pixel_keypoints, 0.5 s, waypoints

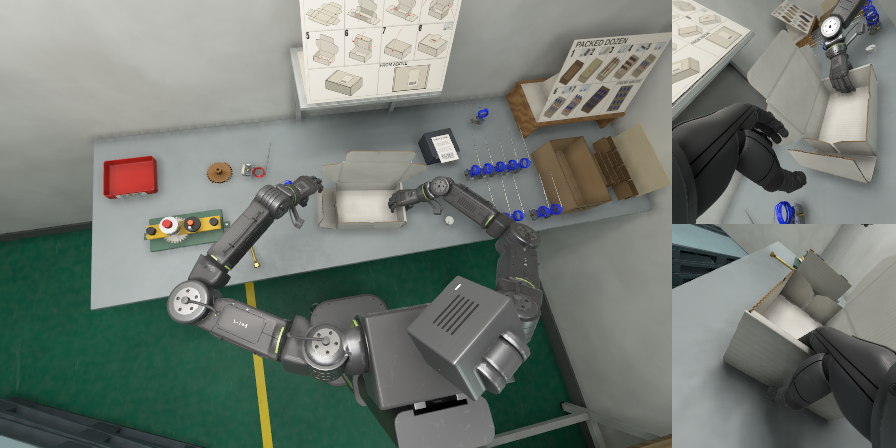R 239 -54 1210, -18 41 89, -98 -7 -17, 25, tips 12 20 104, 18 58 105, 3 58 105, -10 59 102, -24 61 92. L -75 -84 969, 5 19 98, -68 73 -11, 48, tips 13 -9 104, 18 -70 105, 4 -70 105, -11 -70 102, -23 -72 92. Base. Camera 1133, 9 -29 -95

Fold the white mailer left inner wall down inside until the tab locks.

R572456506564480503556478505t500500500i500500500m500500500r500500500l501500500 L455446596457475583472464577t500499500i500500500m500501500r500500500l500500500 B500500500
